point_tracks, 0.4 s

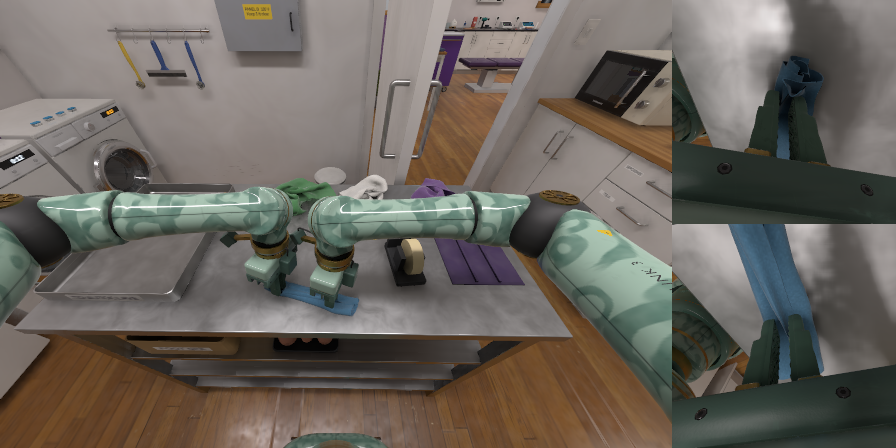R -10 160 481, -5 79 61, 35 -56 75, 10. L -130 142 507, -5 79 61, 36 -55 75, 11. Base. Head 0 45. Camera 477, 0 -71 -71
0: (332.8, 258.5, 0.407)
1: (327.7, 303.2, 0.469)
2: (332.8, 291.7, 0.492)
10: (271.0, 247.3, 0.434)
11: (281.1, 280.7, 0.519)
12: (273.6, 291.0, 0.496)
base: (0.000, 0.000, 0.000)
head: (0.000, 0.786)

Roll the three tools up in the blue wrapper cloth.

0: (332.7, 256.4, 0.404)
1: (327.7, 301.6, 0.466)
2: (332.8, 290.3, 0.489)
10: (271.0, 247.7, 0.435)
11: (281.1, 281.1, 0.519)
12: (273.6, 291.4, 0.496)
head: (-0.001, 0.786)
